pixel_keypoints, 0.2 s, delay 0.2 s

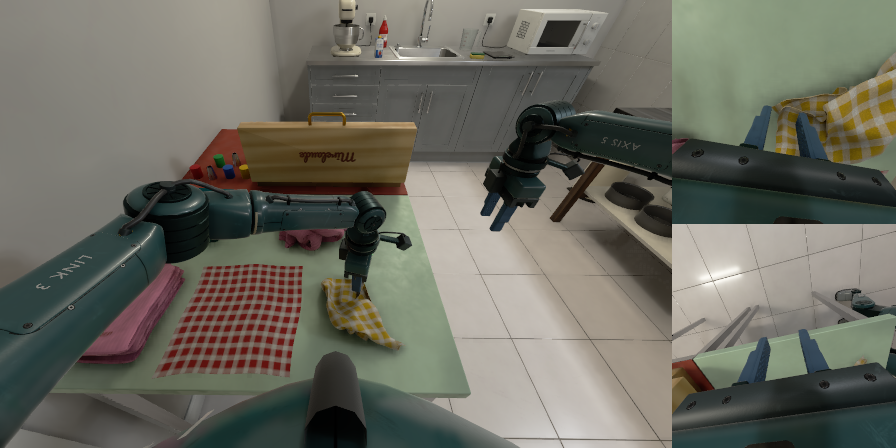R 339 -13 567, -1 74 68, -1 67 -74, 40. L 53 131 618, 0 73 68, -27 66 -71, 34. Base. Head 0 43. Camera 1348, 0 -73 -68

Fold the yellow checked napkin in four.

R680418500 L525529502519592507523570496 B500500500
